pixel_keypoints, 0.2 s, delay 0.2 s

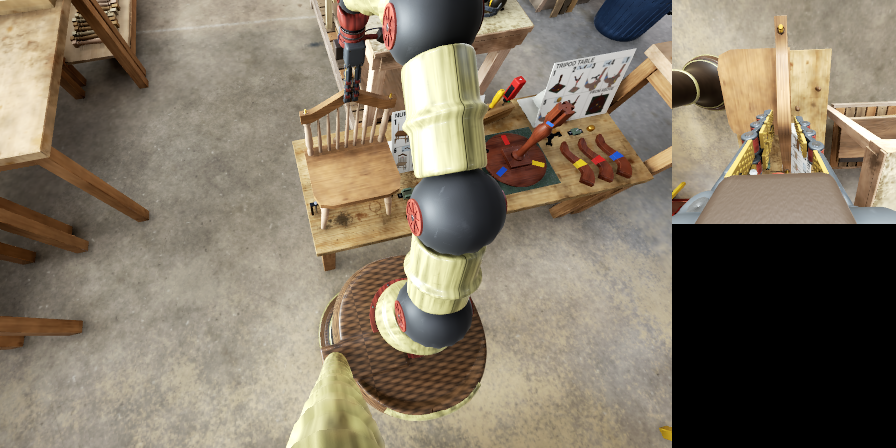R 41 -416 904, 0 36 93, -23 -91 35, 34. Base. Camera 1235, 0 -36 -93

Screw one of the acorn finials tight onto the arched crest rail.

R515216423516288429510262437 B500500500
